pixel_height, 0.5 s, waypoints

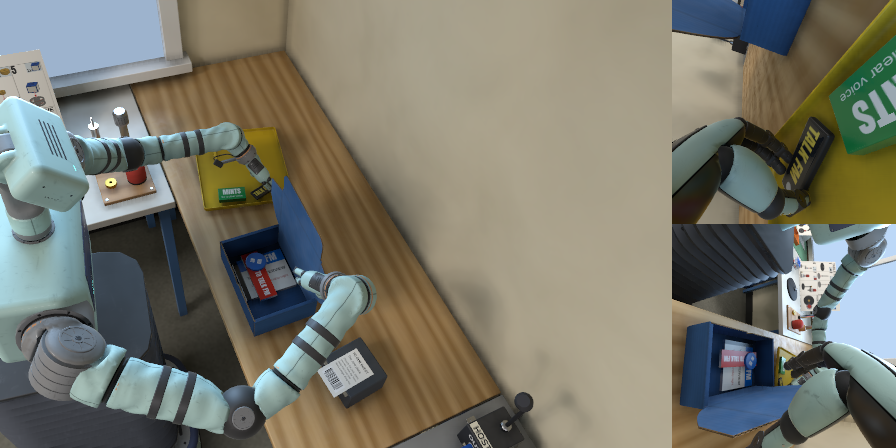R 95 1101 647, 23 88 41, -88 0 48, 81, tips 13 -10 103, 18 89 104, 3 90 105. L -42 1359 1147, 34 91 25, -68 6 73, 28, tips 12 -18 104, 18 -60 106, 3 -58 105. Base. Camera 1376, 10 80 60, 99 -12 0

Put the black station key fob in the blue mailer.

R317286274t500500500i500500500m500500500 L268179042500501500485t501491499i499508498m500503499 B500500500
